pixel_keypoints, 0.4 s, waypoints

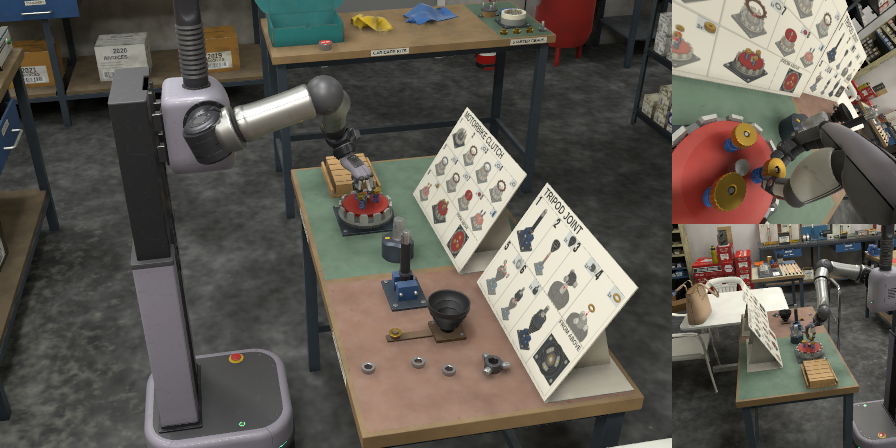R 72 -81 2116, 3 85 52, 68 37 -64, 17, tips 12 23 104, 20 52 105, 6 54 106, -9 36 47. Base. Camera 1123, -2 -86 -52

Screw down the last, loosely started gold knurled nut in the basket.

R525395500526452499524458501t504524491i498491497m499487495r500500500 B500500500
